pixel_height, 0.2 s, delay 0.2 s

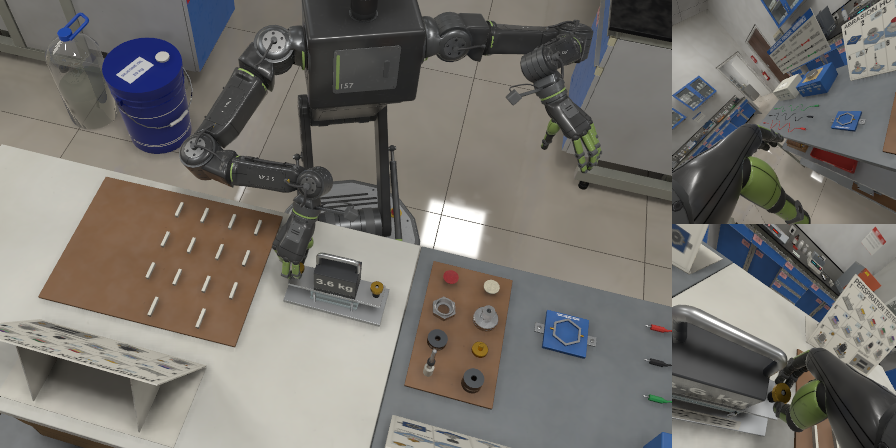R -62 1411 827, 0 100 0, -48 0 -88, 20, tips 11 29 124, 24 64 125, 6 66 125, -10 43 56, -22 41 51. L 550 1240 1029, 16 97 -20, -60 26 76, 96, tips 15 12 123, 21 -106 124, 4 -106 125, -13 -107 122, -28 -104 102. Base. Camera 1510, 1 83 56, 100 -2 0

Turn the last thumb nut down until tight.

R299266098500500500513t501492500i500508500m500507500r500499502l501499501 L564155270
